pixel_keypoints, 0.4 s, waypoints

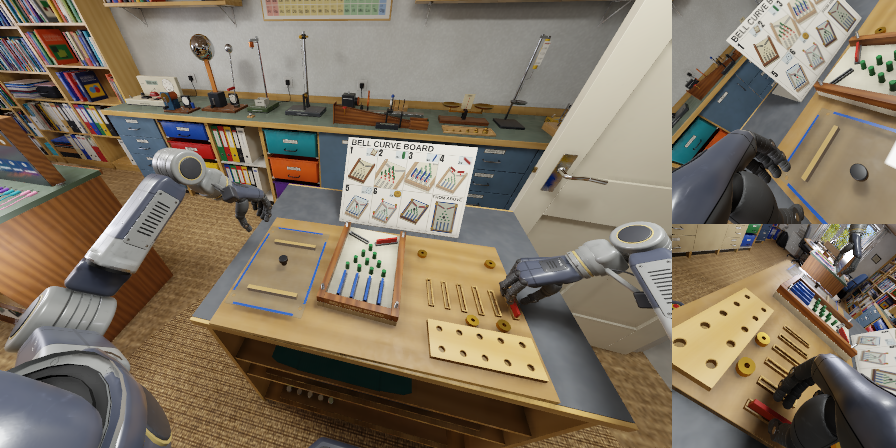R 449 185 574, -4 75 66, -98 -17 14, 18, tips 15 30 124, 23 64 125, 6 63 126, -10 40 66, -22 39 59. L -217 -6 640, 0 76 65, -60 52 -61, 39, tips 15 -20 124, 21 -74 125, 4 -74 125, -12 -74 122, -28 -76 109. Base. Camera 564, 0 -76 -65

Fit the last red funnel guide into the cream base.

R706572520681617519672614515t500509501i500492500m500490500r500500500l500500500 L410439500411505496430486504t500500500i500500500m500500500r500500500l500499500 B500500500
